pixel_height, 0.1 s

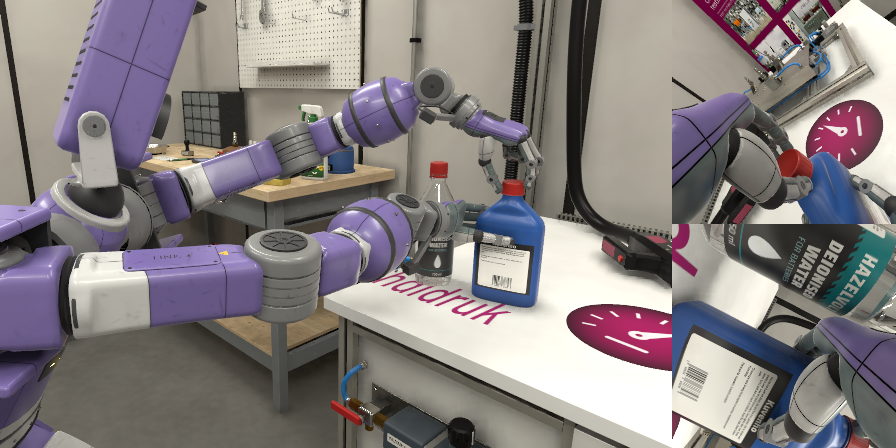R 305 266 906, 98 18 -10, 11 0 99, 57, tips 16 7 124, 21 80 125, 4 79 125, -13 78 122. L 316 169 899, 29 96 3, -85 24 46, 30, tips 26 -24 124, 23 -71 125, 4 -67 125, -10 -43 56. Camera 393, 0 26 96, 100 0 0

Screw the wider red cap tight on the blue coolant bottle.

R500233127500498500485t499537492i500484498m500487497r501494499 L512181225502508498485t481468488i498517496m502514494r500500500
